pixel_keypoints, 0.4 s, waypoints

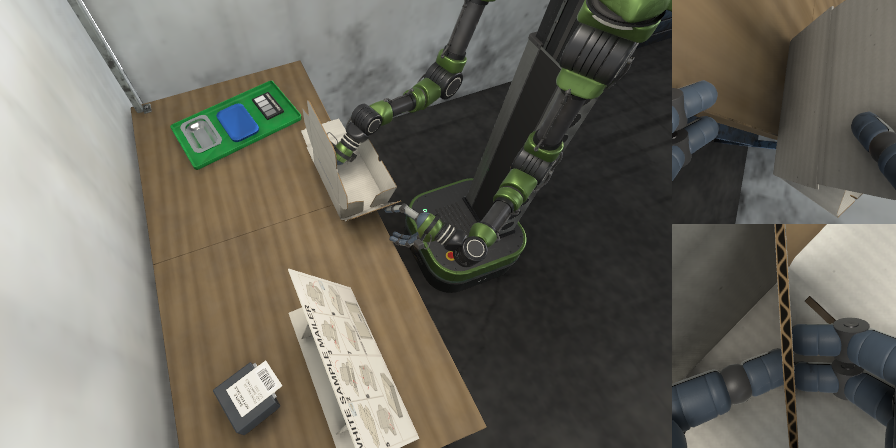R -32 -200 1414, -46 30 83, 34 -81 48, 0, tips 0 -4 123, 12 11 129, -12 10 129. L 171 0 1219, -81 -9 58, -27 -82 -51, 80, tips 0 50 145, 12 -47 147, -12 -47 146. Base. Camera 1114, -5 -52 -86

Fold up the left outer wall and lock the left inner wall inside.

R504392503488420504491411507t500509495i500485493m500486494 L593504500552478500559518500t500499500i500500500m500500500 B500500500
